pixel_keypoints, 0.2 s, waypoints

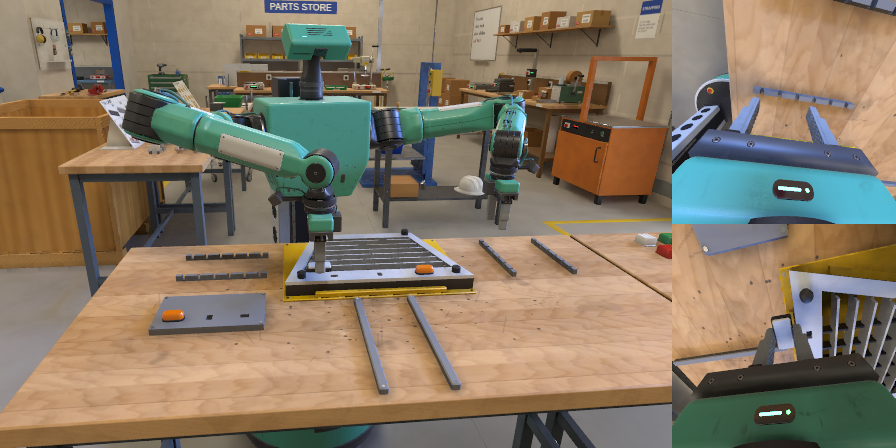R -35 85 998, -2 94 34, -10 -34 93, 27. L 439 -10 1272, -1 94 34, 10 34 -94, 70. Base. Camera 509, 1 -94 -34

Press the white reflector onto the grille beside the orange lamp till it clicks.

R506474520506557525504548513 L664430500665501500652485500 B500500500
